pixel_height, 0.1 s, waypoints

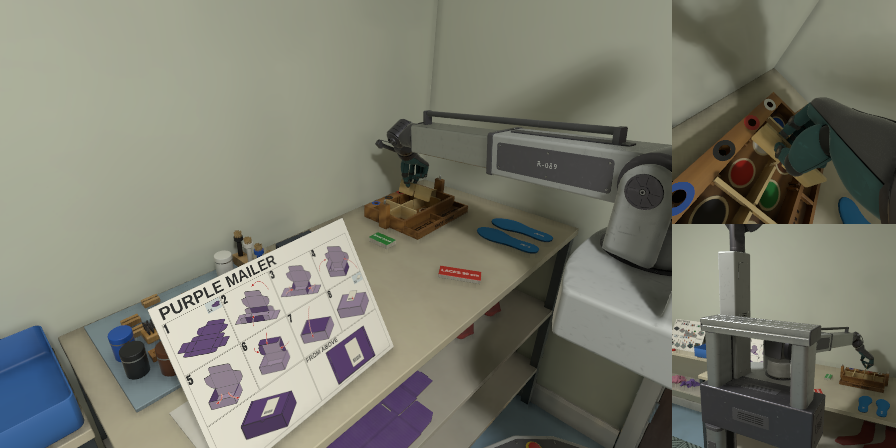R 242 577 1398, -4 100 -3, 64 5 77, 0, tips 17 44 118, 22 59 122, 4 58 121, -9 31 79, -18 32 71. Base. Camera 675, -1 46 89, 100 2 0

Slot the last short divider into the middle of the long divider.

R408187086t502514493i499491498m500494497r500499499l500500500 B500500500
